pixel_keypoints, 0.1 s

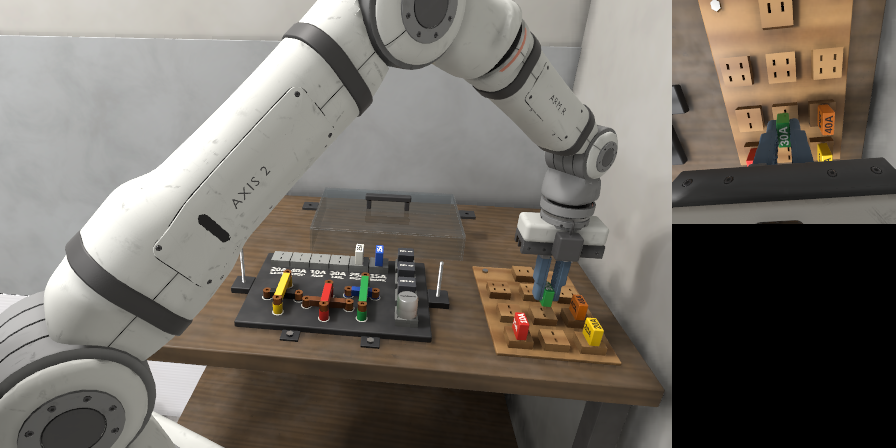R 322 103 728, -1 90 43, 99 6 -10, 13. Base. Camera 458, 1 -90 -43

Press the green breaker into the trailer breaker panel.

R703461503680568502694569504 B500500500
